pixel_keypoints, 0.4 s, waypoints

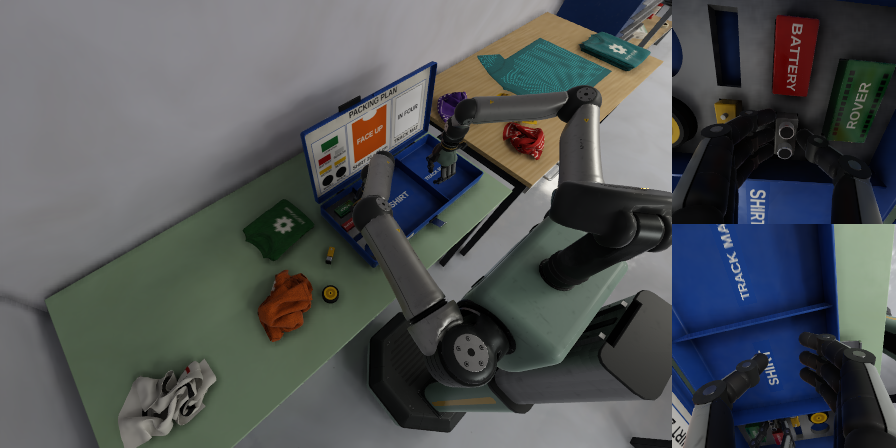R 394 -197 1193, -2 53 85, 53 72 -44, 34, tips 0 -27 145, 23 25 147, 0 25 147, -23 25 147. L 115 -45 1226, -3 52 85, -66 -65 38, 23, tips 0 23 145, 23 -18 147, 0 -18 147, -23 -18 147. Base. Camera 1053, 3 -52 -85

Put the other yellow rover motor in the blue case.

R608391500595419498602430502t500500500i500500500m500499500r500499500 L531455500523476502532489498t500504500i500497500m500496500r500495500 B500500500
